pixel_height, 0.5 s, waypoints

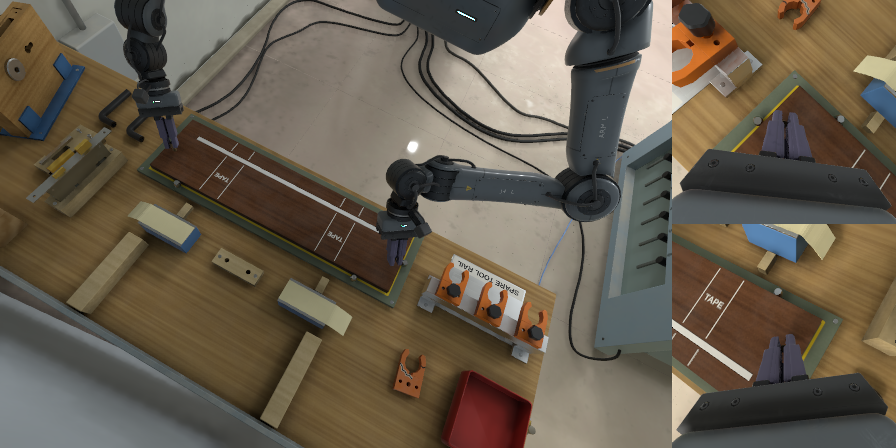R -348 761 561, 12 82 -56, -98 -1 -22, 8. L 230 759 263, 7 82 -57, -99 0 -13, 8. Base. Camera 812, 10 90 41, 99 -11 0

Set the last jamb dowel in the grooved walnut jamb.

R171142047500474500492 L393258049500474500492 B500500500
